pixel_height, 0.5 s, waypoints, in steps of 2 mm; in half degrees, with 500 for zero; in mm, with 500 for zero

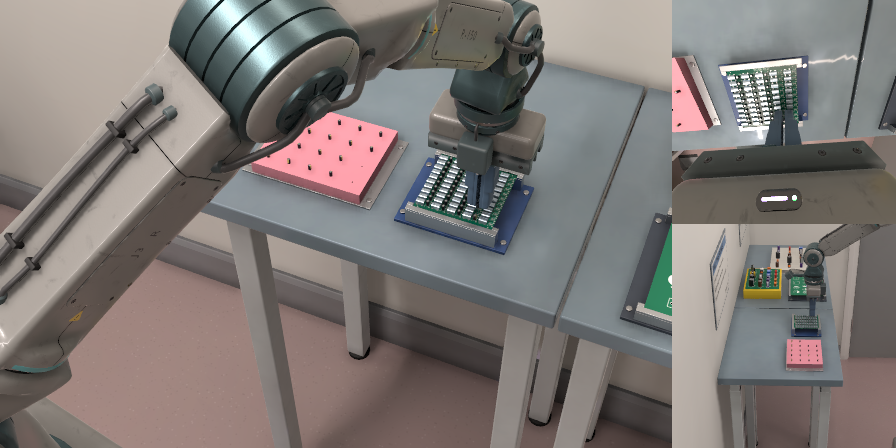R 117 799 726, 0 100 0, 90 0 -43, 3. Camera 1651, -4 76 65, 100 5 0

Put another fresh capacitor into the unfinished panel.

R479198422500500500497
